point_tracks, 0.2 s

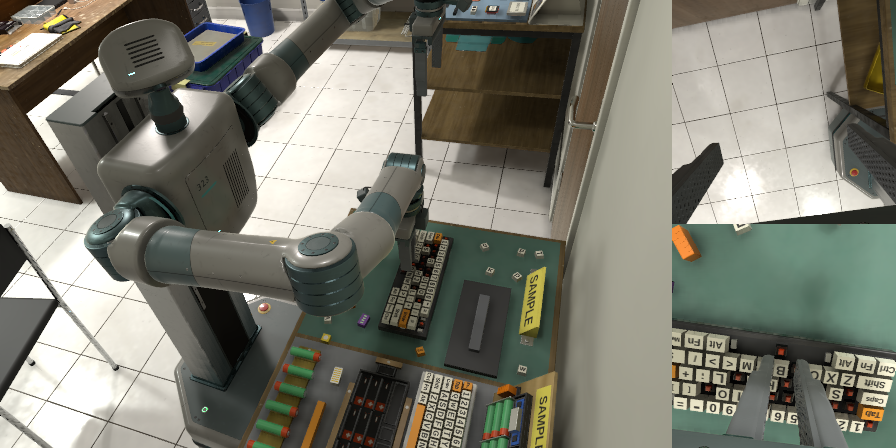R 163 82 1193, 13 70 70, 34 -69 63, 22. L 236 -373 1333, 13 70 70, -38 69 -62, 128. Base. Camera 972, -13 -70 -70
0: (405.2, 222.0, 1.109)
1: (404.7, 266.2, 1.180)
2: (409.4, 252.6, 1.207)
10: (428.4, 30.0, 1.248)
11: (420.4, 91.1, 1.287)
12: (436.0, 60.8, 1.379)
base: (0.000, 0.000, 0.000)

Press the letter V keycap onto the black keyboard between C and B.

0: (380.9, 210.0, 1.124)
1: (382.0, 255.0, 1.193)
2: (388.6, 240.6, 1.221)
10: (427.3, 29.5, 1.248)
11: (419.3, 90.6, 1.287)
12: (435.0, 60.3, 1.379)
